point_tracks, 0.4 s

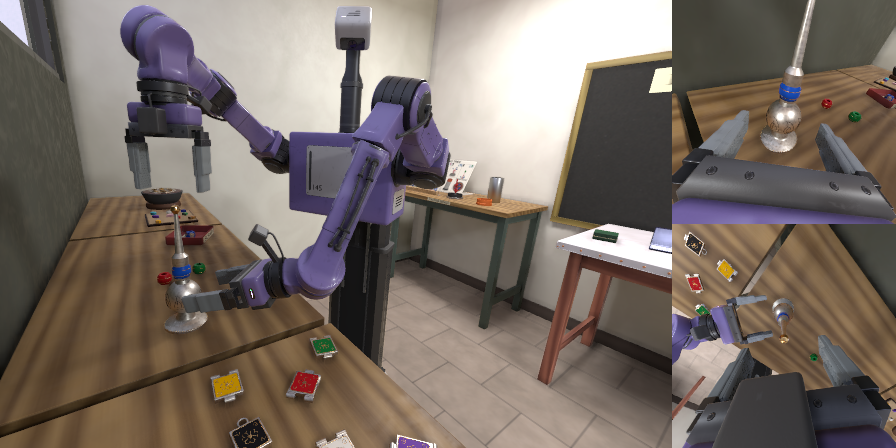R -273 -69 507, -4 96 26, -100 -6 6, 94. L -230 118 549, -96 18 20, 15 -25 96, 94. Base. Camera 343, 4 -96 -26
0: (164.3, 105.2, 0.475)
1: (204.8, 183.6, 0.504)
2: (139.3, 179.9, 0.511)
10: (269.0, 278.6, 0.525)
11: (223.7, 274.9, 0.603)
12: (188.9, 304.1, 0.495)
base: (0.000, 0.000, 0.000)

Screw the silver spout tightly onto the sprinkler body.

0: (163.0, 86.5, 0.468)
1: (204.2, 167.0, 0.496)
2: (137.7, 163.6, 0.503)
10: (285.7, 274.0, 0.517)
11: (237.8, 270.7, 0.596)
12: (205.3, 299.5, 0.487)
